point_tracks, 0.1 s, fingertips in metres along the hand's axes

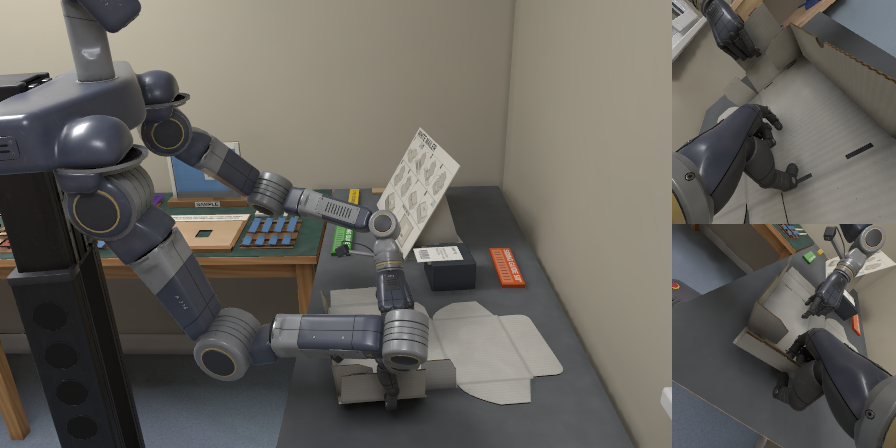R 93 309 1033, 5 91 41, -4 -41 91, 4, tips 17 31 104, 19 58 104, 6 44 68, -10 42 63, -21 40 55. L 115 241 1282, 6 92 39, -6 -38 92, 40, tips 15 -10 116, 15 -86 118, 6 -43 74, -10 -40 66, -21 -39 60. Base. Camera 749, -5 -92 -40
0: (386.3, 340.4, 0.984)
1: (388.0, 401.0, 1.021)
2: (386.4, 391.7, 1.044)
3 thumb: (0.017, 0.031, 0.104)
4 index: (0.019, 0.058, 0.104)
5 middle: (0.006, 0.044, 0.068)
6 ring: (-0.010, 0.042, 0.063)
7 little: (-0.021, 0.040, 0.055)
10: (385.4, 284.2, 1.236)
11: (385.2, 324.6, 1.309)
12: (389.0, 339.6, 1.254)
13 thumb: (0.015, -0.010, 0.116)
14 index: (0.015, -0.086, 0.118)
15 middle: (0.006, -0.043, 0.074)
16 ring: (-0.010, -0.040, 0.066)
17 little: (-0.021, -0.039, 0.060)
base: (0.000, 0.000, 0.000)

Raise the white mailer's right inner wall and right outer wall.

0: (388.2, 341.8, 0.983)
1: (390.2, 403.6, 1.017)
2: (389.0, 396.4, 1.036)
3 thumb: (0.019, 0.040, 0.101)
4 index: (0.020, 0.051, 0.103)
5 middle: (0.006, 0.044, 0.065)
6 ring: (-0.010, 0.042, 0.060)
7 little: (-0.021, 0.040, 0.053)
10: (385.2, 292.6, 1.244)
11: (384.8, 334.3, 1.311)
12: (387.5, 345.7, 1.269)
13 thumb: (0.014, -0.019, 0.118)
14 index: (0.015, -0.087, 0.119)
15 middle: (0.006, -0.043, 0.075)
17 little: (-0.022, -0.039, 0.060)
